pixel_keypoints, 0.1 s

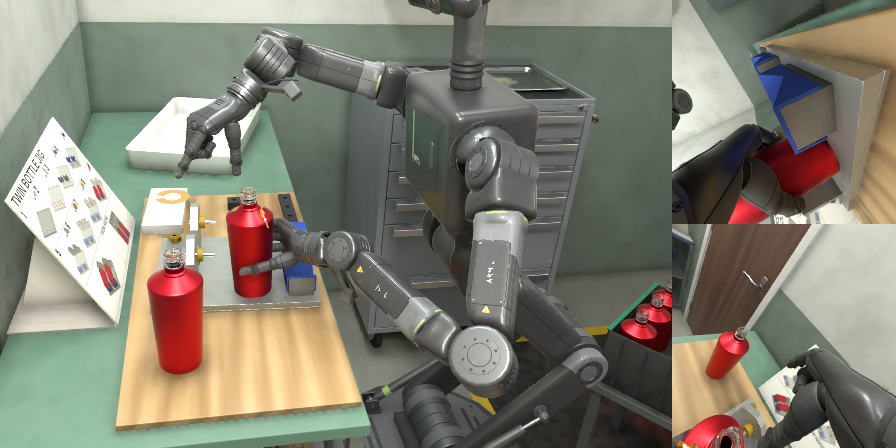R -225 -93 1188, -20 92 33, -73 8 -68, 72, tips 15 -12 123, 15 106 124, 6 44 74, -10 40 66, -22 39 59. L -169 67 1293, -96 26 5, 7 44 -90, 71, tips 16 -4 125, 21 -93 128, 4 -86 126, -13 -90 121, -28 -102 103. Base. Camera 762, 5 -89 -46

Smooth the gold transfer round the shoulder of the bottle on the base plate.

R391324494401423494361427494t499501500i500500500m500500500r500500500l500500500 L472526500411565505413536495t499450491i499527500m501521495r500500500l500501500 B500500500
